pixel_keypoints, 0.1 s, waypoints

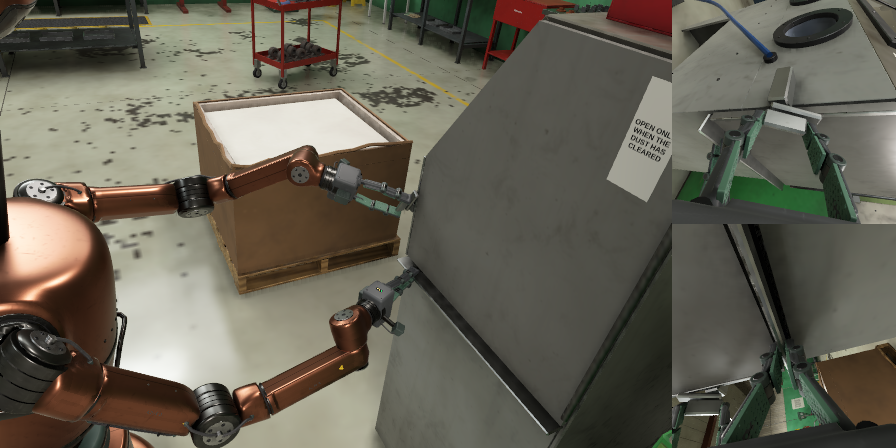R 201 138 1286, 65 -40 64, -7 82 57, 7. L 162 -51 1249, 94 34 9, 26 -47 -85, 59. Camera 1697, 7 -82 -57

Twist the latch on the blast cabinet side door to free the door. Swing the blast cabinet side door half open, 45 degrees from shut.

R548608500574571502573579498 L516449508564457507556481497
